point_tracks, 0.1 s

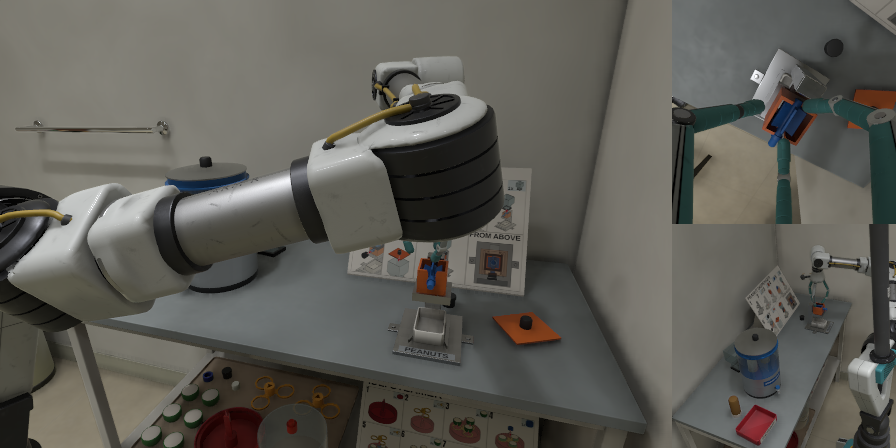R 170 47 730, 3 94 34, 95 8 -31, 48, tips 0 -30 200, 26 15 200, -26 15 200. Base. Camera 480, -3 -94 -35
0: (430.0, 185.3, 0.689)
1: (408.3, 246.3, 0.740)
2: (445.5, 250.0, 0.720)
3: (0.000, -0.030, 0.200)
4: (0.026, 0.015, 0.200)
5: (-0.026, 0.015, 0.200)
base: (0.000, 0.000, 0.000)

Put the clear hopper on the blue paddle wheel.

0: (405.6, 172.9, 0.728)
1: (379.2, 231.3, 0.783)
2: (428.9, 235.1, 0.756)
3: (0.000, -0.046, 0.200)
4: (0.040, 0.024, 0.200)
5: (-0.040, 0.023, 0.200)
